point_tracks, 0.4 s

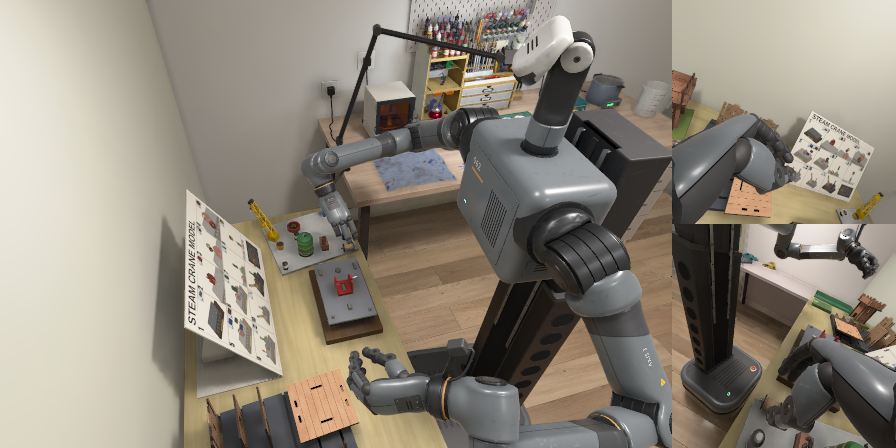R 38 21 1244, 27 66 70, 29 64 -71, 46, tips 17 15 123, 26 78 125, 6 78 124, -13 40 66. L 47 234 710, -39 -29 87, 87 -44 25, 4, tips 17 -36 124, 24 -57 125, 6 -57 125, -13 -57 121. Base. Camera 948, -1 -74 -68
0: (337.0, 202.5, 1.160)
1: (344.1, 223.0, 1.267)
2: (350.8, 237.1, 1.220)
3: (0.017, 0.015, 0.123)
4: (0.026, 0.078, 0.125)
5: (0.006, 0.078, 0.124)
6: (-0.013, 0.040, 0.066)
10: (398.4, 402.9, 0.605)
11: (367.9, 353.1, 0.713)
12: (356.3, 360.2, 0.707)
13: (0.017, -0.036, 0.124)
14: (0.024, -0.057, 0.125)
15: (0.006, -0.057, 0.125)
16: (-0.013, -0.057, 0.121)
base: (0.000, 0.000, 0.000)

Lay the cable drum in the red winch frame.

0: (337.4, 214.4, 1.189)
1: (344.6, 234.7, 1.292)
2: (349.9, 246.2, 1.254)
3: (0.017, 0.021, 0.123)
4: (0.026, 0.070, 0.125)
5: (0.006, 0.072, 0.124)
10: (398.4, 402.7, 0.605)
11: (367.9, 353.0, 0.713)
12: (356.3, 360.1, 0.707)
13: (0.017, -0.036, 0.123)
16: (-0.014, -0.058, 0.121)
